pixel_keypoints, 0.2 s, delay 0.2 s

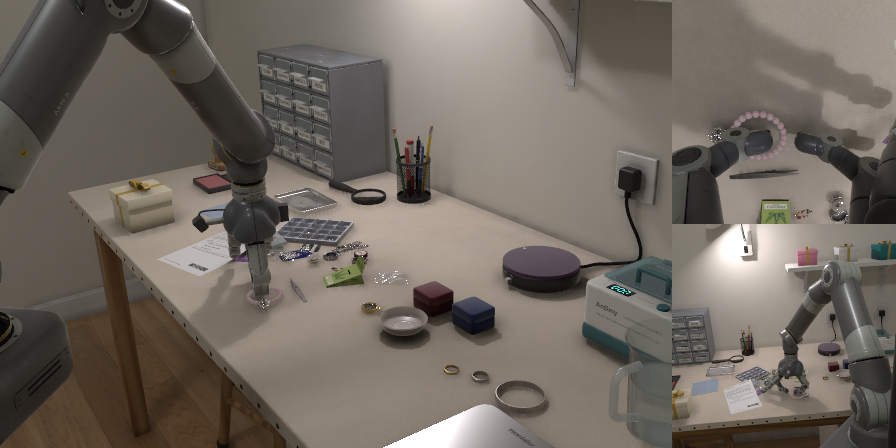R -142 110 1396, 4 91 41, -22 -39 89, 22, tips 0 -24 158, 30 123 159, 0 21 160, -30 123 159. Camera 616, -5 -93 -36

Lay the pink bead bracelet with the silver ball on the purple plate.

R417507503424605501420587505t500500500i500503497m500500500r500503497
